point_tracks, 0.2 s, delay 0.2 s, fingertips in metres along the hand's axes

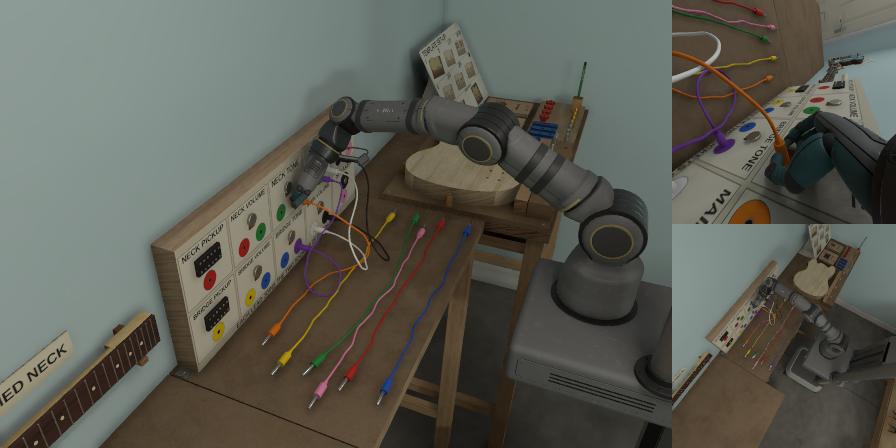R -84 -46 1270, -42 58 69, -39 57 -72, 4, tips 18 27 89, 15 49 93, 5 38 53. Base. Camera 797, -2 -84 -53
0: (318.5, 165.5, 1.186)
1: (298.6, 198.8, 1.278)
2: (293.7, 204.8, 1.261)
3 thumb: (0.018, 0.027, 0.089)
4 index: (0.015, 0.049, 0.093)
5 middle: (0.005, 0.038, 0.053)
base: (0.000, 0.000, 0.000)

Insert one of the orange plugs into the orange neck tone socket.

0: (320.0, 159.4, 1.175)
1: (301.1, 192.5, 1.271)
2: (293.9, 201.2, 1.245)
3 thumb: (0.015, 0.016, 0.090)
4 index: (0.014, 0.060, 0.092)
5 middle: (0.005, 0.037, 0.056)
